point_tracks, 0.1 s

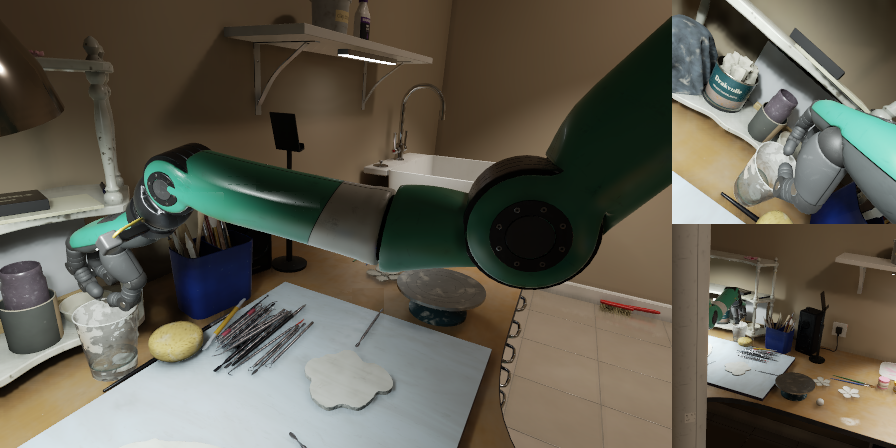R -342 114 598, -18 87 45, -89 -34 30, 4, tips 24 41 134, 27 76 136, 9 54 92. Camera 439, 4 -95 -32
0: (100.8, 230.0, 0.544)
1: (113.2, 302.2, 0.595)
2: (101.7, 295.9, 0.602)
3: (0.024, 0.041, 0.134)
4: (0.027, 0.076, 0.136)
5: (0.009, 0.054, 0.092)

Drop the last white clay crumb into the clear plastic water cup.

0: (115.4, 225.6, 0.543)
1: (130.1, 300.2, 0.592)
2: (111.5, 290.1, 0.603)
3: (0.024, 0.029, 0.134)
4: (0.025, 0.088, 0.136)
